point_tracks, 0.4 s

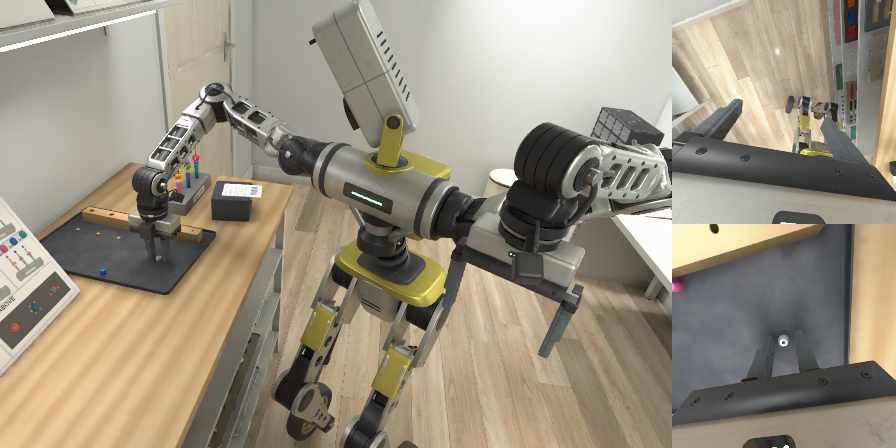R -449 80 1178, -10 85 52, 97 19 -12, 28. L 193 116 559, -10 85 52, -81 -37 46, 110. Base. Camera 742, 10 -85 -52
0: (153.0, 214.0, 1.116)
1: (149.3, 252.8, 1.181)
2: (166.8, 256.5, 1.176)
10: (526.7, 235.8, 0.497)
11: (445.9, 295.2, 0.589)
12: (550.4, 345.9, 0.529)
base: (0.000, 0.000, 0.000)

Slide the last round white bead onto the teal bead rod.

0: (153.1, 214.6, 1.117)
1: (149.2, 253.3, 1.182)
2: (166.8, 257.1, 1.177)
10: (526.8, 235.8, 0.497)
11: (446.0, 295.2, 0.589)
12: (550.5, 345.9, 0.529)
